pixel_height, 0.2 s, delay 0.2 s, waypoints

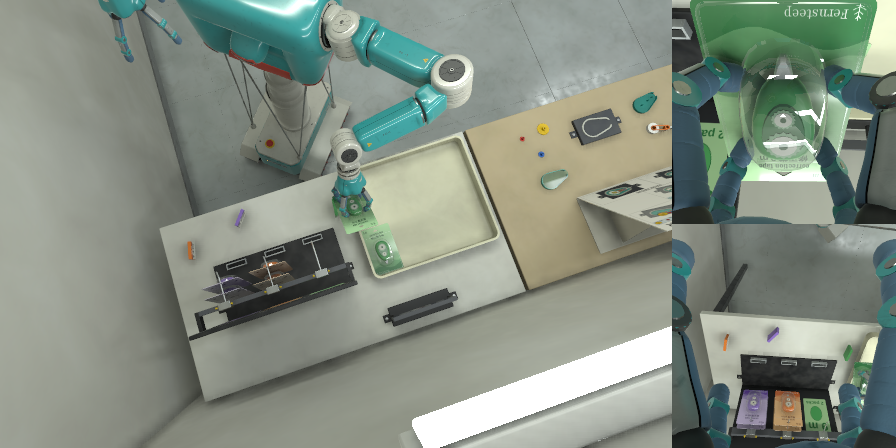R -391 704 516, -1 100 0, 93 0 -38, 126, tips 0 -73 123, 72 0 123, 0 72 123, -72 0 123. L 52 1064 217, 12 86 -49, 47 39 79, 61, tips 0 37 123, 38 0 123, 0 -38 123, -37 0 122. Base. Camera 1201, 0 99 15, 100 0 0

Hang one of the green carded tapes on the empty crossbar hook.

R144026497500500499500 L318210144464498485485t500488497i483500496m500515497r516500496 B500500500
